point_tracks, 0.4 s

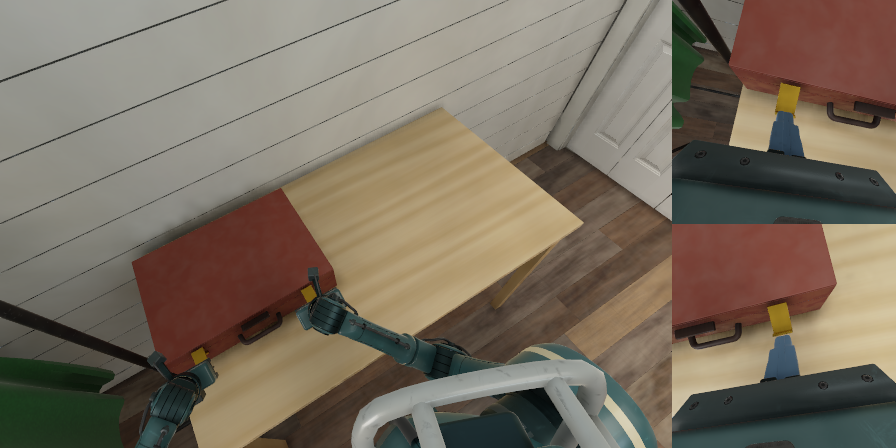R -51 206 901, -17 11 98, 86 -46 20, 0. L -334 354 843, -17 11 98, 86 -46 20, 0. Base. Camera 1006, -9 -54 -84
0: (321.4, 308.7, 0.784)
1: (311.9, 304.5, 0.899)
2: (318.6, 300.6, 0.903)
10: (184.7, 386.4, 0.725)
11: (201.0, 366.6, 0.845)
12: (193.2, 371.1, 0.841)
base: (0.000, 0.000, 0.000)

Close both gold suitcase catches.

0: (320.4, 307.0, 0.797)
1: (310.9, 303.3, 0.913)
2: (318.1, 299.1, 0.917)
10: (187.3, 386.5, 0.731)
11: (203.3, 366.7, 0.851)
12: (195.1, 371.5, 0.847)
